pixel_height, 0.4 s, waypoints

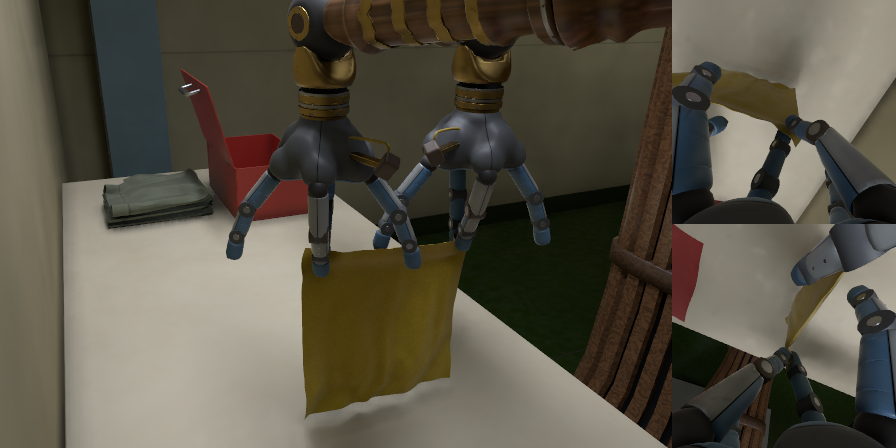R 183 315 726, 0 100 0, -12 0 99, 0, tips 0 -1 179, 116 0 177, 3 13 185, -115 0 177. L -11 315 665, 0 100 1, -8 1 -100, 0, tips 0 17 184, 115 0 177, -1 1 178, -115 0 177. Base. Camera 575, 1 38 93, 100 -2 0

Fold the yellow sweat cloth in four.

R450243236500500500500t500522485i500500500m497456471r500500500 L315260237500500500500t500466480i500500500m501531477 B500500500
